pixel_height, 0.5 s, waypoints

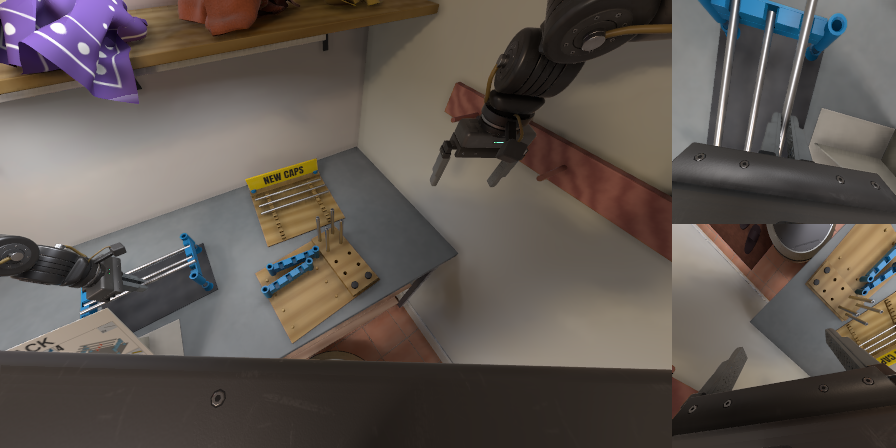R 265 335 345, 0 100 1, -100 0 2, 110. L -572 653 234, 22 97 14, 52 0 -85, 10. Base. Head 1 54. Camera 776, 0 82 57, 100 0 0

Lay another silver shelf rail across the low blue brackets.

R463178440 L142291093500500501490 B500500500
